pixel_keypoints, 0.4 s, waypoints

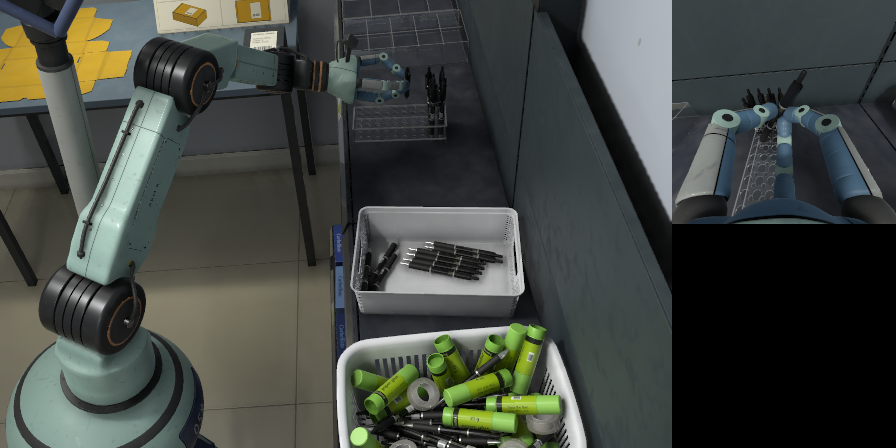R 131 -278 1510, 99 7 9, -5 98 -20, 5, tips 0 -17 146, 6 4 146, -6 4 145. Base. Camera 1012, -8 -71 -69

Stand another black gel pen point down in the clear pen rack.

R507279522564267525565275521t500507497i491494495m508495495 B500500500
